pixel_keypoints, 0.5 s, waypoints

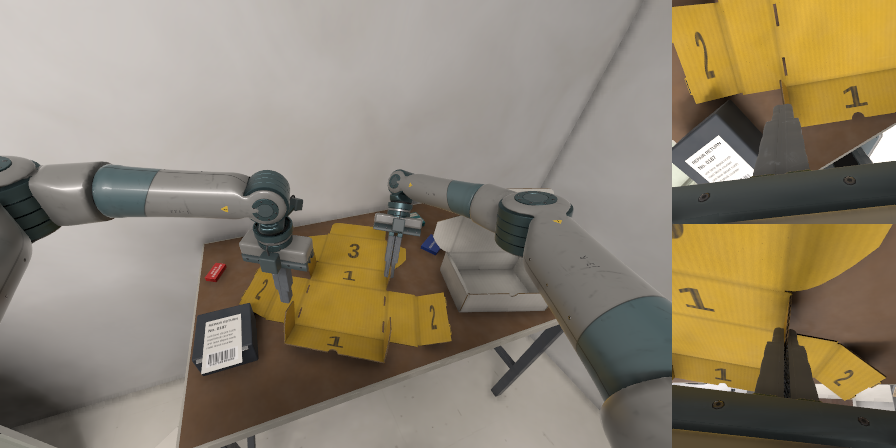R 153 141 752, -15 99 4, 98 16 -12, 2. L -111 160 584, 0 79 61, 98 13 -17, 0. Base. Camera 612, 0 -79 -61

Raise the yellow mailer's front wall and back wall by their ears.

R558510499549571499553572500 L428627407447665446438663446 B500500500
